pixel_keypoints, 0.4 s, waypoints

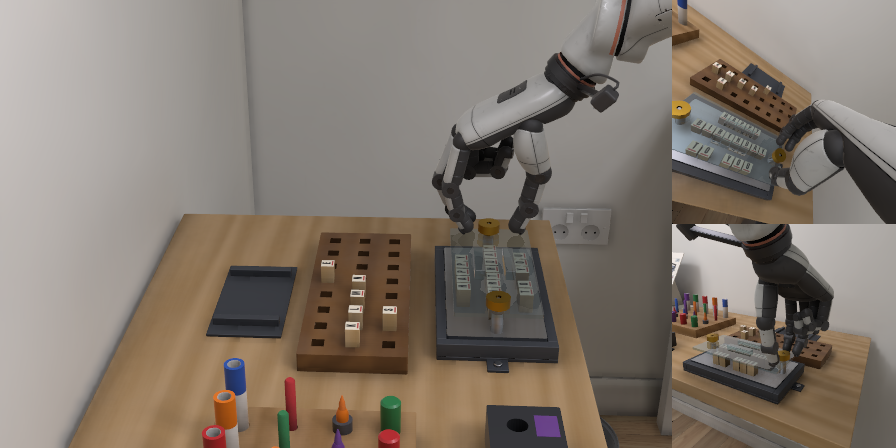R 201 -9 1284, 1 89 46, -98 -9 20, 42, tips 21 34 177, 33 98 178, 9 98 177, -14 57 94, -30 56 84. Base. Camera 642, -2 -90 -44

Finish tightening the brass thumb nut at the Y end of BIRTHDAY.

R659359500673491501634486499t500507500i500494500m500494500r500500499l500500499 B500500500
